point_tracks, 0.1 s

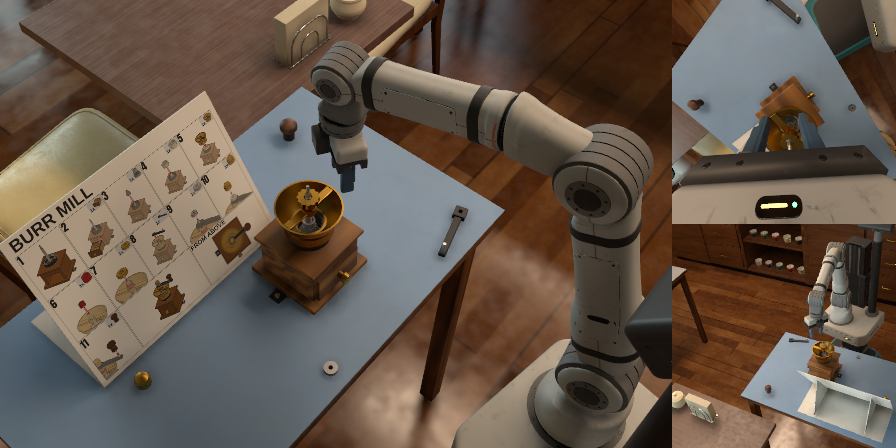R 11 -82 1323, 1 56 83, 27 80 -54, 42. Camera 1245, 1 -60 -80
0: (341.7, 122.3, 1.224)
1: (336.4, 157.4, 1.340)
2: (346.9, 186.8, 1.307)

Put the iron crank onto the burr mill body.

0: (372.5, 128.1, 1.250)
1: (363.3, 159.7, 1.367)
2: (381.3, 187.0, 1.338)
